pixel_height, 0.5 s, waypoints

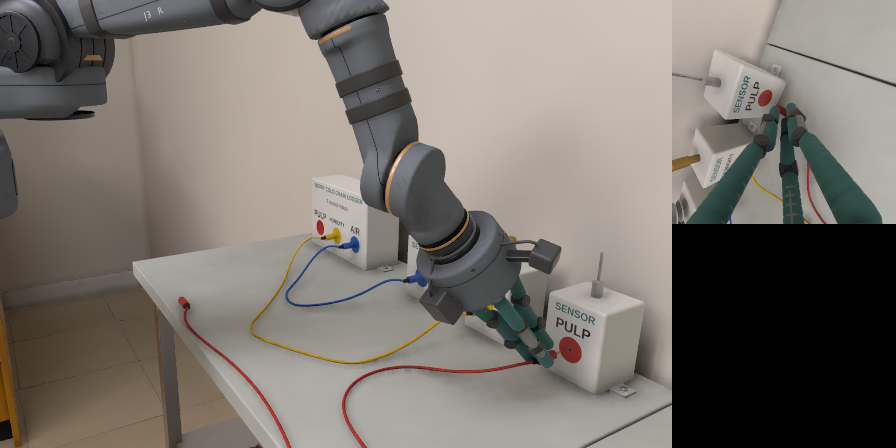R 250 343 654, 61 76 22, 15 16 -98, 14. Base. Camera 403, 0 27 96, 100 -1 0

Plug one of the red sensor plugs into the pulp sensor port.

R548345059500500500493 B500500500
